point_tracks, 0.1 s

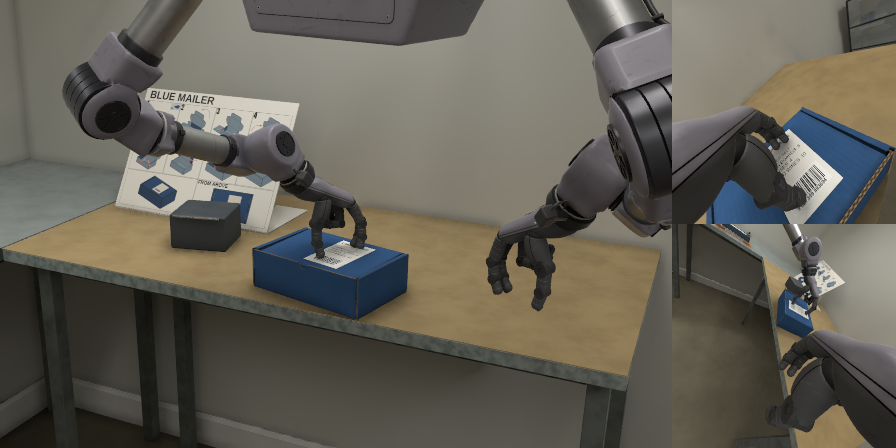R 253 94 1166, -1 95 32, -54 -27 79, 52, tips 15 14 124, 24 81 125, 5 80 126, -11 40 66, -27 38 59. L 6 40 1531, 11 97 23, -83 21 -52, 64, tips 15 -7 124, 24 -87 125, 5 -85 125, -11 -40 66, -27 -38 59. Base. Camera 1415, 1 -95 -32
0: (525.6, 208.2, 1.128)
1: (537.6, 300.2, 1.138)
2: (500.4, 282.7, 1.195)
3: (0.015, 0.014, 0.124)
4: (0.024, 0.081, 0.125)
5: (0.005, 0.080, 0.126)
6: (-0.011, 0.040, 0.066)
7: (-0.027, 0.038, 0.059)
10: (331.2, 179.9, 1.504)
11: (318.6, 250.3, 1.509)
12: (357.2, 239.8, 1.553)
13: (0.015, -0.007, 0.124)
14: (0.024, -0.087, 0.125)
15: (0.005, -0.085, 0.125)
16: (-0.011, -0.040, 0.066)
17: (-0.027, -0.038, 0.059)
base: (0.000, 0.000, 0.000)

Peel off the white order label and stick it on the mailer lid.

0: (525.7, 208.1, 1.128)
1: (537.7, 300.2, 1.138)
2: (500.5, 282.6, 1.195)
4: (0.023, 0.081, 0.125)
10: (330.4, 174.0, 1.500)
11: (316.7, 244.6, 1.504)
12: (356.5, 234.5, 1.549)
14: (0.024, -0.086, 0.125)
15: (0.005, -0.090, 0.126)
16: (-0.011, -0.040, 0.065)
